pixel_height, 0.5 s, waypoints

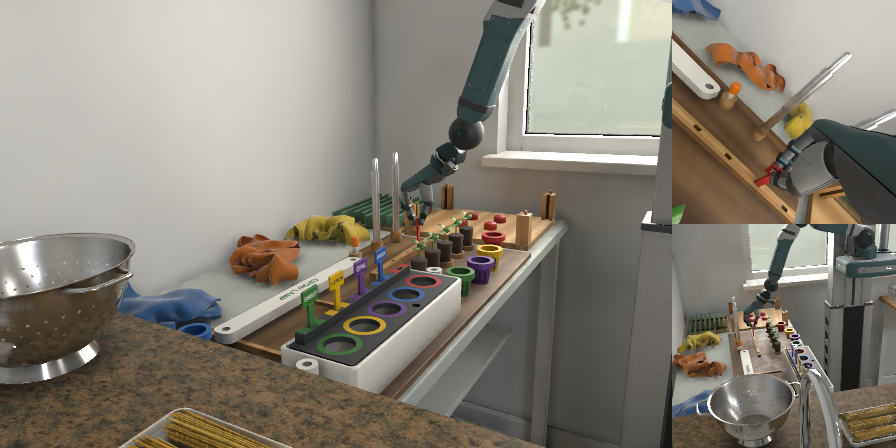R 182 335 1266, 2 100 3, -84 0 55, 0, tips 15 39 124, 22 52 126, 4 55 125. Base. Camera 427, -1 26 97, 100 4 0

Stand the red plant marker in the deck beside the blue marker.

R436183181499500501500t502514495i499491497m500497499 B500500500
